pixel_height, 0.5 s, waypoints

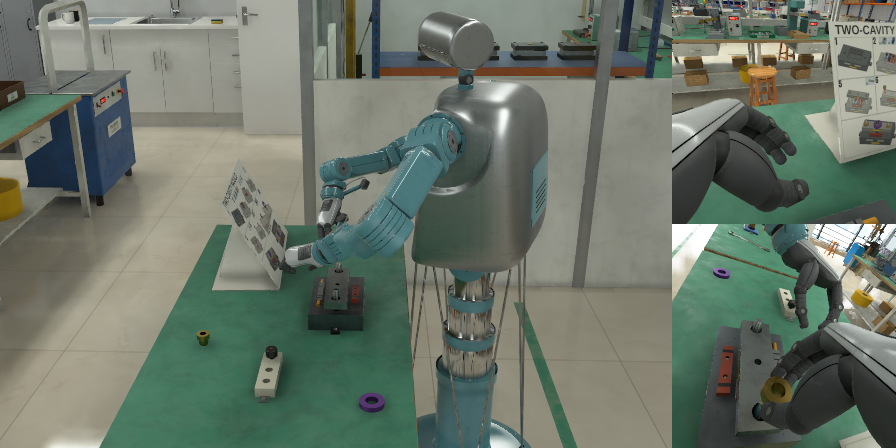R -4 840 1895, 26 95 -17, -55 0 -84, 25, tips 15 27 124, 24 66 125, 7 67 125. L -98 836 1771, -1 73 69, 100 0 1, 29, tips 15 -25 124, 23 -68 125, 7 -69 125. Base. Camera 983, 0 38 93, 100 1 0

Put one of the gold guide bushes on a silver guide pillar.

R337251135502501504485t501511497i499494498m500494498 L301266147500500500499t500500500i500500500m500500500 B500500500
